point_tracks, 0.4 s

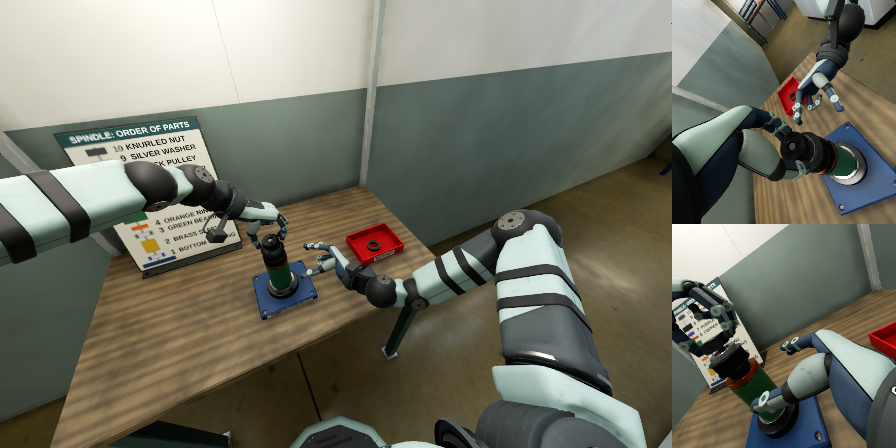R -75 91 573, -99 11 13, 2 -67 74, 77, tips 12 -7 104, 19 81 107, 5 85 105, -8 34 55. L -152 35 526, 1 74 68, -83 38 -40, 42, tips 14 -8 105, 19 -63 105, 5 -62 105, -8 -36 47. Base. Camera 603, 0 -73 -69
0: (352.4, 254.2, 0.558)
1: (303.4, 274.7, 0.537)
2: (307.7, 244.6, 0.609)
3: (0.012, -0.007, 0.104)
4: (0.019, 0.081, 0.107)
5: (0.005, 0.085, 0.105)
6: (-0.008, 0.034, 0.055)
10: (257.8, 196.1, 0.445)
11: (257.5, 243.4, 0.513)
12: (282.5, 232.6, 0.538)
13: (0.014, -0.008, 0.105)
14: (0.019, -0.063, 0.105)
15: (0.005, -0.062, 0.105)
16: (-0.008, -0.036, 0.047)
base: (0.000, 0.000, 0.000)

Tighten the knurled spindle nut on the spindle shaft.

0: (352.4, 254.2, 0.558)
1: (303.4, 274.7, 0.537)
2: (307.8, 244.6, 0.608)
4: (0.020, 0.084, 0.105)
10: (257.8, 196.0, 0.444)
11: (253.3, 245.1, 0.509)
12: (286.3, 230.9, 0.542)
13: (0.012, -0.001, 0.105)
14: (0.019, -0.077, 0.105)
15: (0.005, -0.075, 0.105)
16: (-0.008, -0.034, 0.055)
